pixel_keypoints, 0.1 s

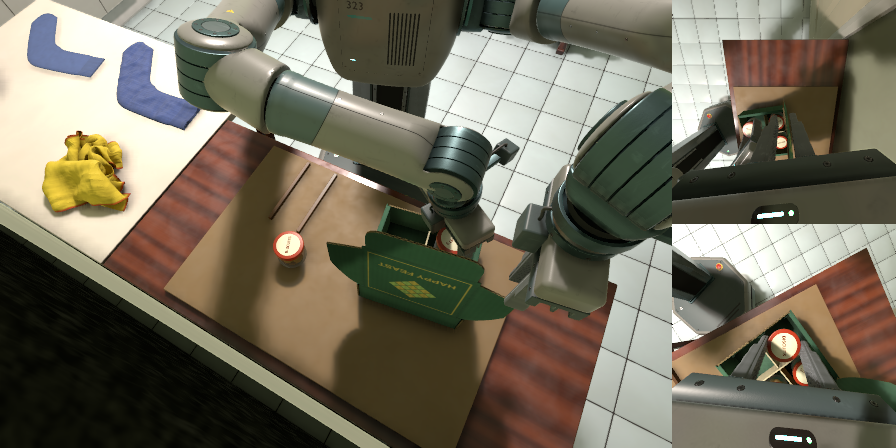R 205 26 697, 26 37 89, 41 79 -45, 58. L 223 79 485, 8 46 88, -36 84 -41, 22. Camera 746, -7 -46 -88

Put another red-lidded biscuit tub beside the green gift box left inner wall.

R612494543602508534623557539 L723535500
